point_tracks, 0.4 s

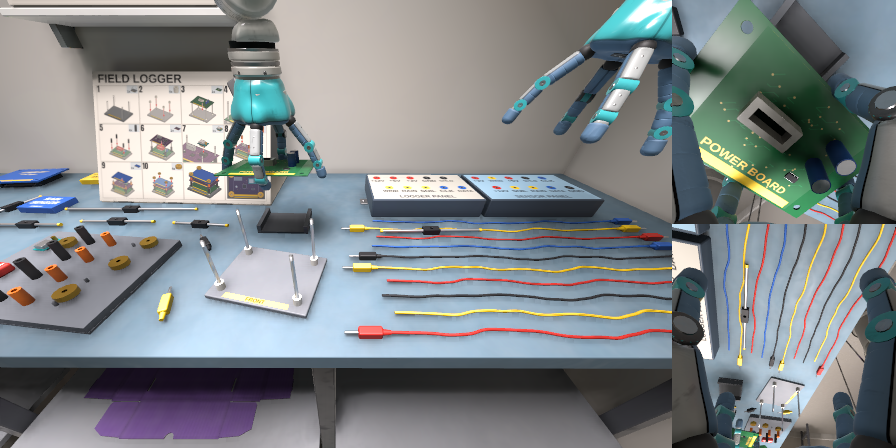R 303 -120 283, -18 83 53, -54 36 -76, 126, tips 0 -73 123, 72 0 123, 0 72 123, -72 0 123. L -99 -86 362, 0 80 60, 9 -60 80, 78, tips 0 48 123, 79 0 120, 0 -43 122, -76 0 121. Base. Head 0 34. Camera 268, 0 -82 -57
0: (665.2, -0.4, 0.220)
1: (561.3, 126.2, 0.339)
2: (593.4, 131.0, 0.228)
3: (0.000, -0.073, 0.123)
4: (0.072, 0.000, 0.123)
5: (0.000, 0.072, 0.123)
6: (-0.072, 0.000, 0.123)
10: (258.4, 82.2, 0.290)
11: (281.7, 158.5, 0.401)
12: (263.2, 183.5, 0.323)
13: (0.000, 0.048, 0.123)
14: (0.079, 0.000, 0.120)
15: (0.000, -0.043, 0.122)
16: (-0.076, 0.000, 0.121)
base: (0.000, 0.000, 0.000)
head: (0.002, 0.600)

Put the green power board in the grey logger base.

0: (665.3, -0.2, 0.220)
1: (561.5, 126.3, 0.339)
2: (593.6, 131.1, 0.228)
10: (231.7, 87.1, 0.212)
11: (273.4, 177.7, 0.321)
12: (245.5, 212.9, 0.261)
13: (0.000, 0.032, 0.121)
14: (0.075, 0.000, 0.121)
15: (0.000, -0.025, 0.120)
16: (-0.075, 0.000, 0.122)
